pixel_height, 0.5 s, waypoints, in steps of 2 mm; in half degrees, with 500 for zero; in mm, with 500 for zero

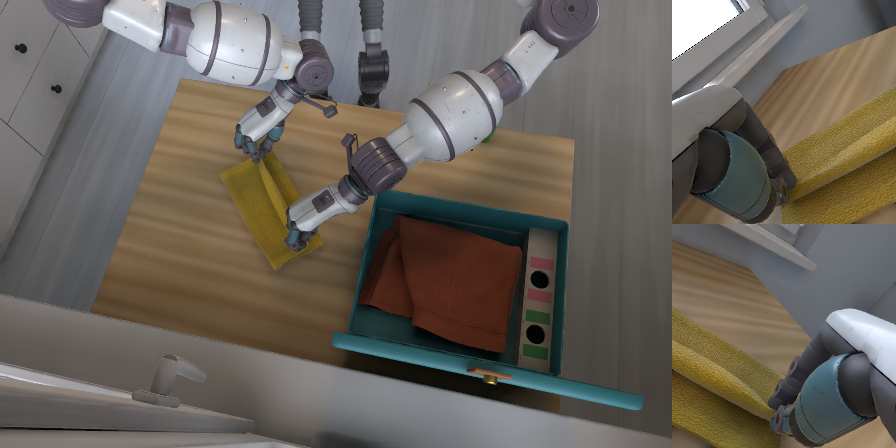R -226 1068 610, -24 96 -14, -84 -27 -47, 0, tips 20 48 154, 30 65 156, 4 60 154. L -115 1068 406, -24 96 -15, 84 28 47, 0, tips 16 -57 150, 27 -64 153, 4 -69 155. Camera 1873, -4 93 37, 100 4 0

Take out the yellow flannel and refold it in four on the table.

R259153400500500501500t506538482i499472487m503490494 L303234400500500500500t510476488i503519491m502514493
